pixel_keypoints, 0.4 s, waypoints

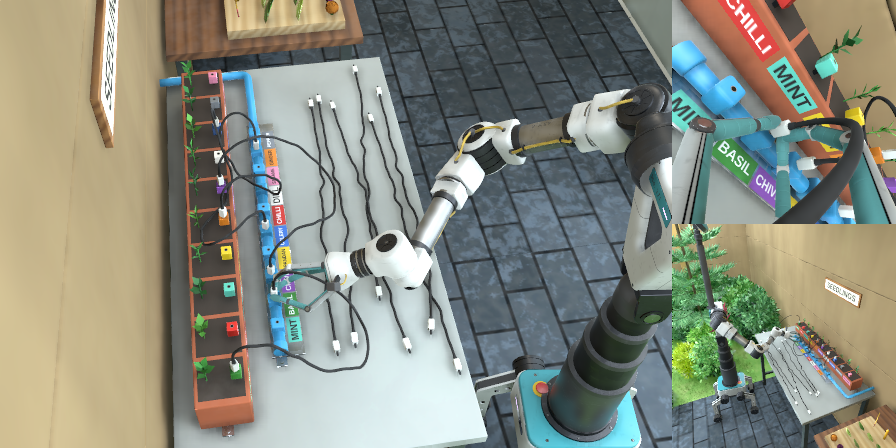R -139 149 1704, -89 30 34, -24 -95 21, 11, tips 0 -10 196, -8 8 193, -12 5 198. Base. Camera 2294, 0 -62 -78

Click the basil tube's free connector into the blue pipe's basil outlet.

R484583510443639506432573514t500546474i463465465m559467456 B499500500
